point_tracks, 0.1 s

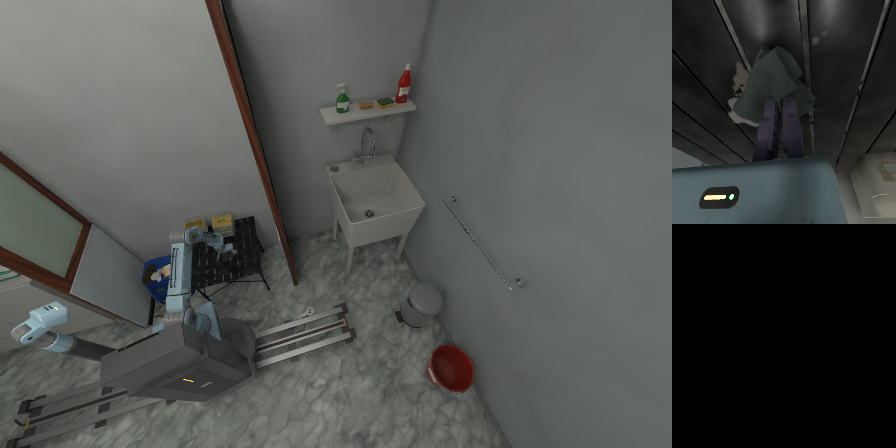R -792 217 1812, 0 60 80, -96 24 -18, 6. Base. Camera 2057, 0 -60 -80
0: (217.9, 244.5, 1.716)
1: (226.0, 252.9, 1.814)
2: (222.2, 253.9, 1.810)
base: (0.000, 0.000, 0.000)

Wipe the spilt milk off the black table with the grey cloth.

0: (217.8, 241.3, 1.733)
1: (225.4, 249.9, 1.832)
2: (222.5, 250.6, 1.828)
